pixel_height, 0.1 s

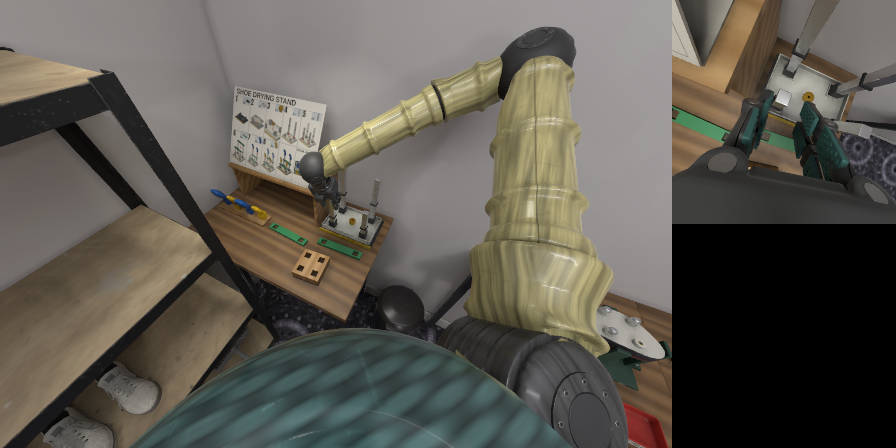R -20 561 618, 17 90 41, 94 -1 -35, 38. Base. Head -25 48. Camera 753, 0 74 67, 100 0 0

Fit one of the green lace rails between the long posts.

R331204190495482498512 B500500500 E500500
